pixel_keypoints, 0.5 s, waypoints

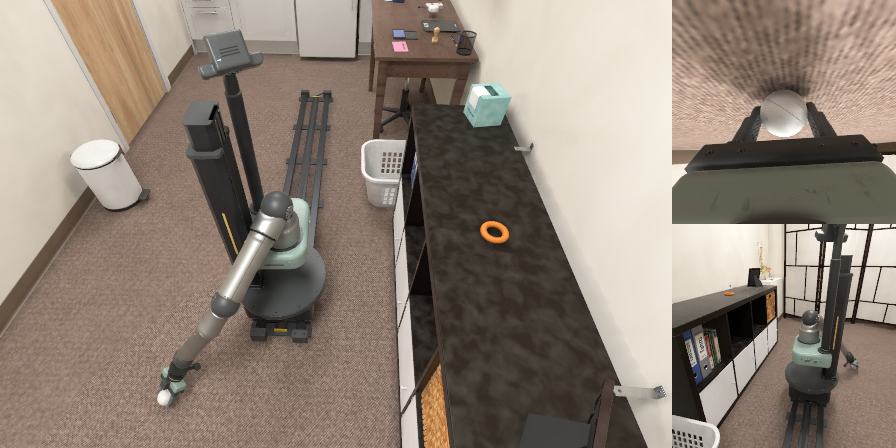R -701 713 1458, -46 84 30, 69 55 -47, 63. Base. Camera 1603, 0 -65 -76

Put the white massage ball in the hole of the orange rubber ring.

R340720490326741489334762492 B500500500
